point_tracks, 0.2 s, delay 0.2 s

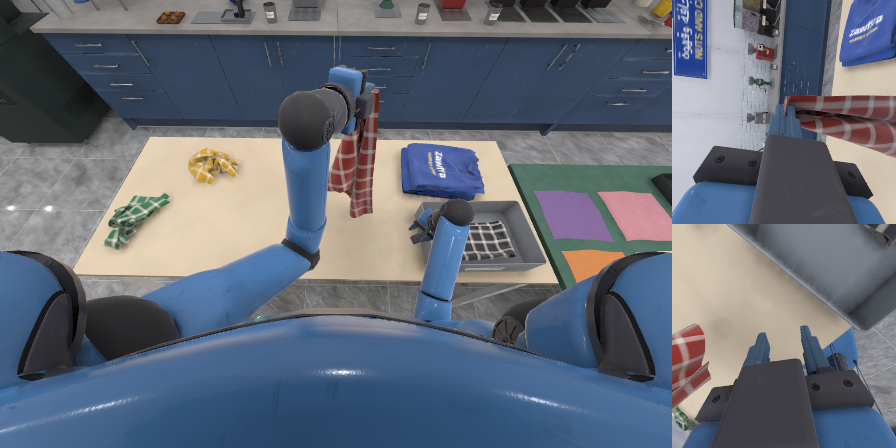R 290 29 783, -7 25 96, 71 70 -13, 46. L 61 -273 458, 46 -59 66, -10 71 70, 3. Base. Head 0 62. Camera 867, 0 -47 -88
0: (435.3, 222.6, 0.667)
1: (410.9, 224.8, 0.787)
2: (425.1, 238.0, 0.779)
10: (338.5, 103.6, 0.379)
11: (363.8, 95.8, 0.466)
12: (366.0, 83.1, 0.450)
base: (0.000, 0.000, 0.000)
head: (0.002, 1.083)

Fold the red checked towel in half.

0: (437.7, 218.9, 0.673)
1: (408.1, 219.3, 0.787)
2: (419.7, 235.8, 0.784)
10: (338.6, 103.6, 0.379)
11: (363.8, 96.1, 0.467)
12: (366.2, 82.5, 0.449)
